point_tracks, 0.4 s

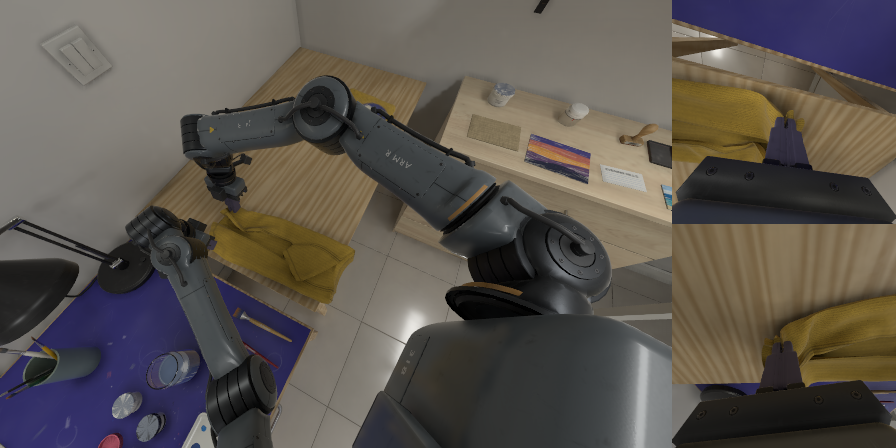R -322 -54 709, -13 57 81, 94 34 -8, 2. L -368 58 655, -1 25 97, -94 -35 8, 3. Base. Head -56 65. Camera 683, 0 -43 -90
0: (223.2, 178.0, 0.612)
1: (230.2, 204.7, 0.710)
2: (236.5, 207.0, 0.709)
10: (182.4, 234.9, 0.538)
11: (205.5, 241.6, 0.655)
12: (212.5, 244.4, 0.654)
base: (0.000, 0.000, 0.000)
head: (-0.975, 1.131)

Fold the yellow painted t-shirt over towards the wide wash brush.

0: (225.2, 175.5, 0.596)
1: (230.5, 202.3, 0.695)
2: (237.3, 205.0, 0.694)
10: (182.7, 234.1, 0.522)
11: (204.8, 240.4, 0.640)
12: (212.3, 243.4, 0.639)
